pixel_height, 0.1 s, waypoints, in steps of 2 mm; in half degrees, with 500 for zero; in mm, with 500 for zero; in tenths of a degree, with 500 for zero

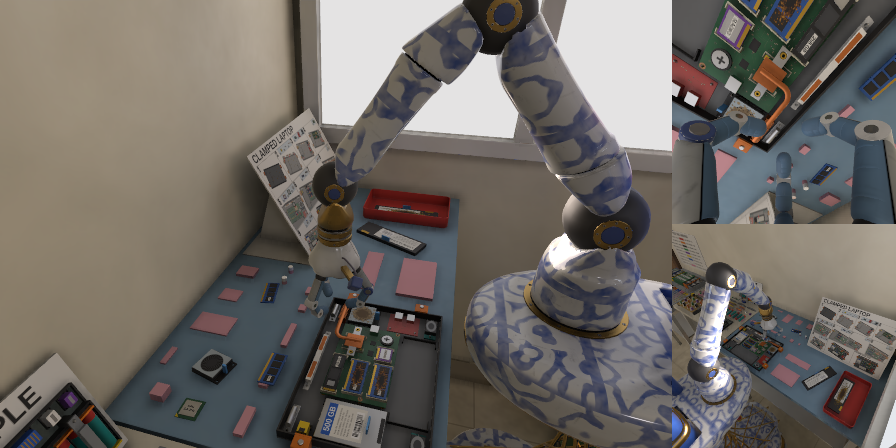R -5 539 631, -1 100 0, -99 -1 13, 43, tips 0 -29 133, 25 15 133, -25 14 132. Base. Camera 1401, 0 50 87, 100 0 0

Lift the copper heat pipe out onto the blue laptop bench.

R352330419499514499499t500500500i500500500m500500500 B500500500
